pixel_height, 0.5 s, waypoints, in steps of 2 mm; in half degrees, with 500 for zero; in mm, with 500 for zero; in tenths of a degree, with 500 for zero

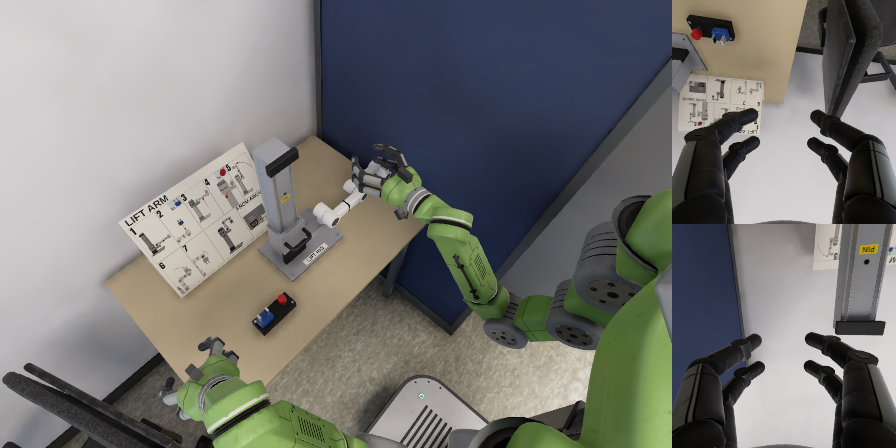R 88 659 616, -61 11 79, -79 0 -61, 48, tips 18 -32 146, 18 32 147, -18 32 147, -18 -32 147. L -235 717 160, -52 76 39, -60 0 -80, 58, tips 18 37 146, 18 -37 147, -18 -37 147, -18 37 147. Base. Camera 1860, 2 83 55, 100 -2 0

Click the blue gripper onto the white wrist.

R367160601500500500499i500500500m500500500r500500500 L195370572500500500501t500500500i500500500m500500500r500500500 B509383437
